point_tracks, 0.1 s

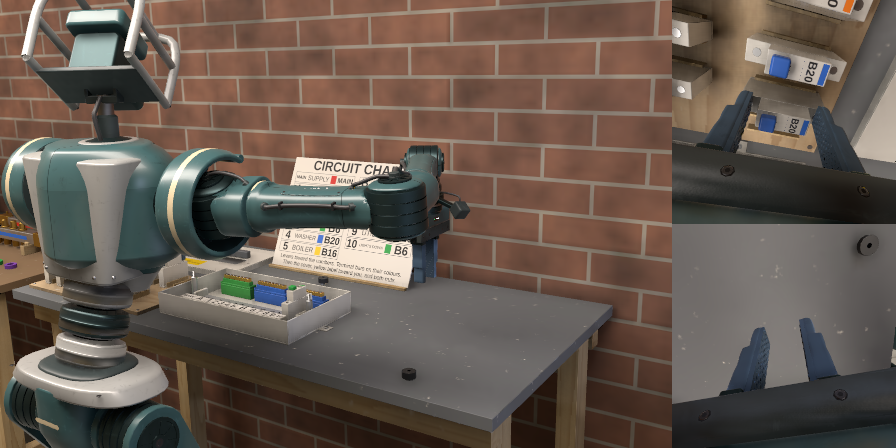R 166 92 1451, 3 97 23, -58 20 -79, 30. L -406 84 1919, 2 98 22, 58 -19 79, 58. Base. Camera 569, -3 -97 -23
0: (423.7, 209.3, 1.424)
1: (430.7, 269.0, 1.471)
2: (417.6, 275.8, 1.431)
10: (166.6, 209.3, 1.893)
11: (181.7, 253.4, 1.950)
12: (158.0, 260.6, 1.889)
base: (0.000, 0.000, 0.000)

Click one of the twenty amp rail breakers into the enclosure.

0: (423.7, 209.4, 1.424)
1: (430.7, 269.0, 1.471)
2: (417.6, 275.8, 1.431)
10: (166.7, 210.0, 1.893)
11: (178.4, 255.1, 1.942)
12: (161.7, 260.3, 1.898)
